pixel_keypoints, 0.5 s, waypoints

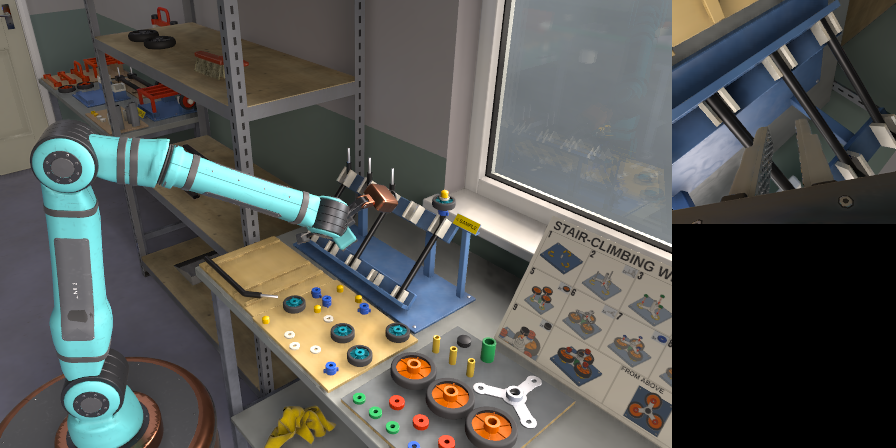R 16 24 1572, 15 18 97, -57 -79 23, 23. Base. Camera 924, -2 -87 -49

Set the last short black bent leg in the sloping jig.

R460480530471532508470517516 B500500500
